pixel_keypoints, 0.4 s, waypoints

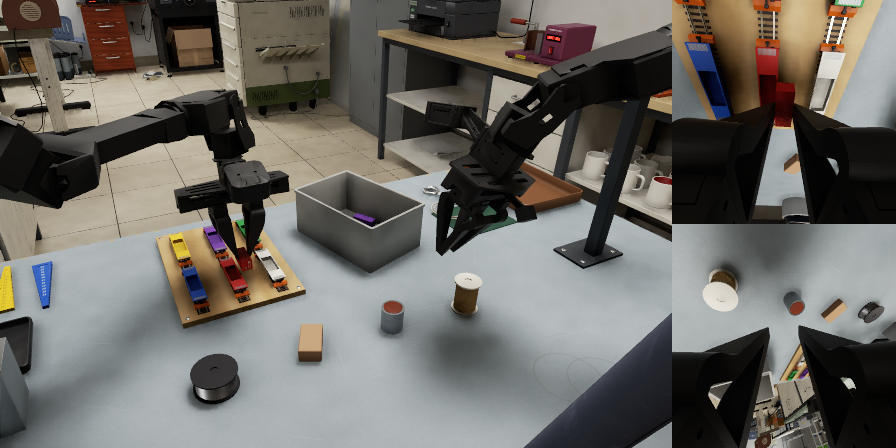R 134 22 586, -43 75 50, -67 11 -74, 26. L -133 39 698, 8 94 34, 90 -22 38, 14. Camera 428, 0 -87 -49

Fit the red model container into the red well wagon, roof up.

R670403500620522500600529500 L382423497406542496386549498
